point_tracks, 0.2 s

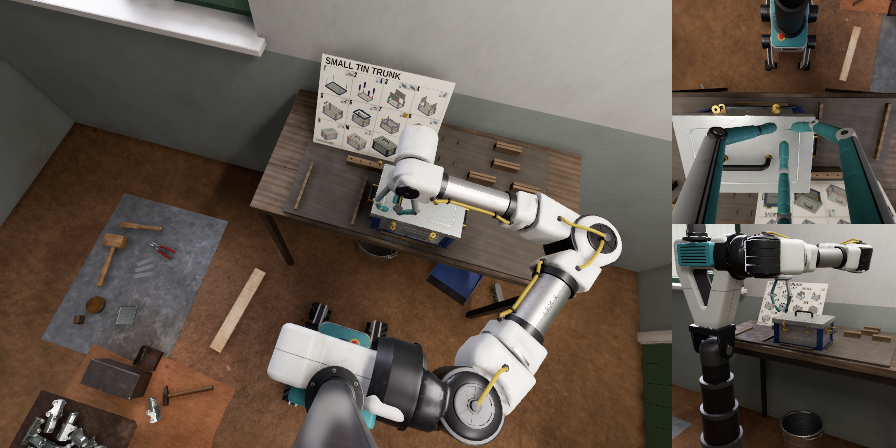R 164 -48 941, 0 35 94, -69 -68 26, 26, tips 0 -20 199, 17 10 200, -17 10 200. Base. Camera 1051, 0 -36 -93
0: (400.2, 186.9, 0.829)
1: (398.6, 211.6, 0.935)
2: (386.7, 200.8, 0.947)
3: (0.000, -0.020, 0.199)
4: (0.017, 0.010, 0.200)
5: (-0.017, 0.010, 0.200)
base: (0.000, 0.000, 0.000)

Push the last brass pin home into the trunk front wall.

0: (397.8, 163.4, 0.842)
1: (396.6, 190.3, 0.948)
2: (384.7, 180.2, 0.960)
4: (0.016, 0.009, 0.200)
5: (-0.016, 0.009, 0.200)
